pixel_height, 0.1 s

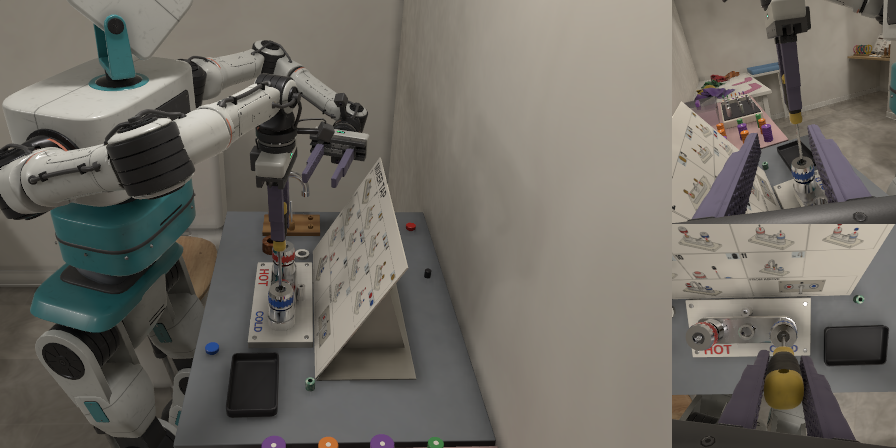R -87 589 917, 1 100 0, -13 1 -99, 32. L -16 573 1092, -29 13 -95, -96 0 29, 52. Base. Camera 840, 2 53 85, 100 -3 0

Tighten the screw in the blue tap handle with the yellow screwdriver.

R279228249500559501468 L320177267500500500500 B500500500
